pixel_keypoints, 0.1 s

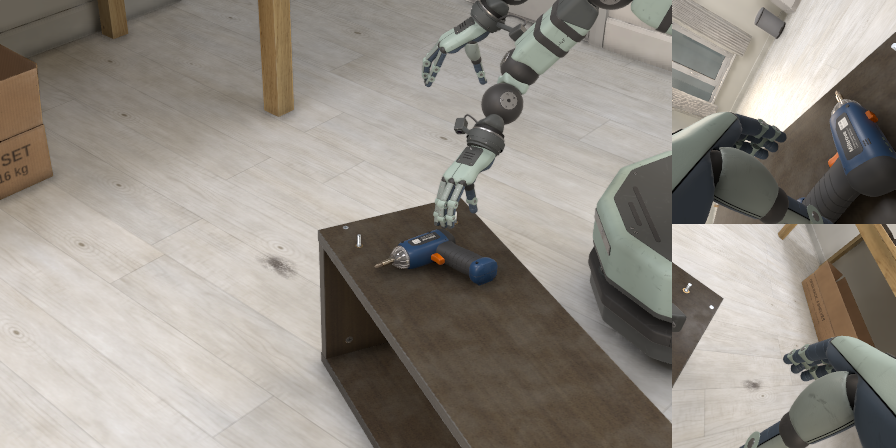R 217 -262 2037, 2 83 56, -100 2 0, 81, tips 13 -10 103, 18 89 104, 3 90 105, -11 90 102. L 205 -17 1898, -1 94 34, 68 -25 69, 80, tips 13 7 104, 18 -85 105, 3 -85 105, -10 -86 102. Camera 1456, -1 -83 -56

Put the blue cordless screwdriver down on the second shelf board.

done
